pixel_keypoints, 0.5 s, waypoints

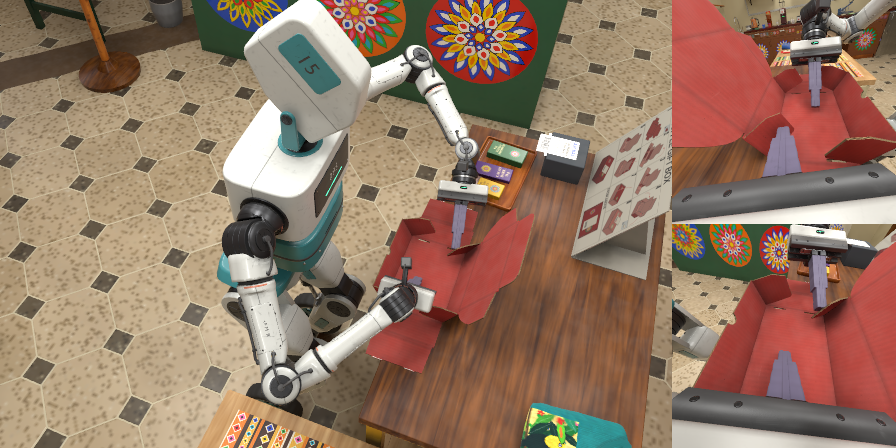R 209 150 1629, 29 -11 95, 93 28 -26, 0. L 317 56 1666, -15 98 -15, -98 -13 13, 0. Base. Camera 2233, -2 -62 -78

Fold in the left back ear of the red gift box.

R571604506575588506582592506 L617428522600488523613493520 B500500500
